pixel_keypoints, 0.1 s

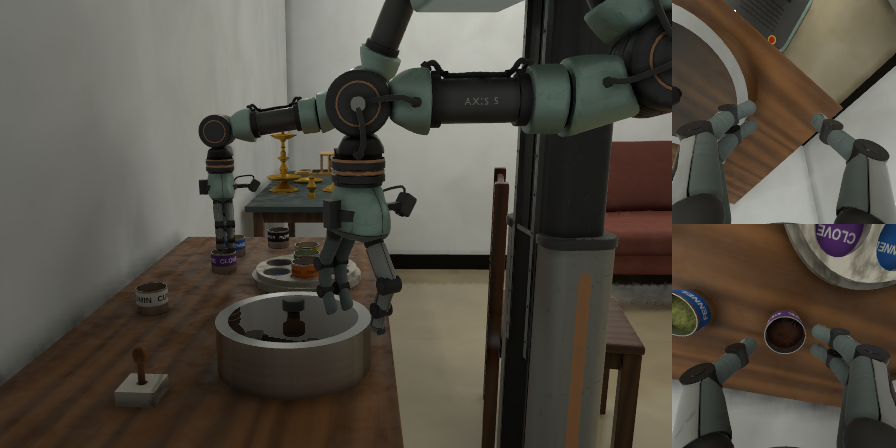R -245 33 1286, 1 98 21, 26 20 -95, 61, tips 0 -40 146, 12 38 146, -12 38 147. L 25 99 683, 0 98 22, 55 18 -82, 61, tips 0 40 145, 12 -39 146, -12 -38 146. Base. Camera 373, -1 -98 -21

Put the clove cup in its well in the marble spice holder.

R385442500386516503390529498t500500500i500500500m500500500 L521474500542643497500610503t500500500i500500500m500500500 B500500500
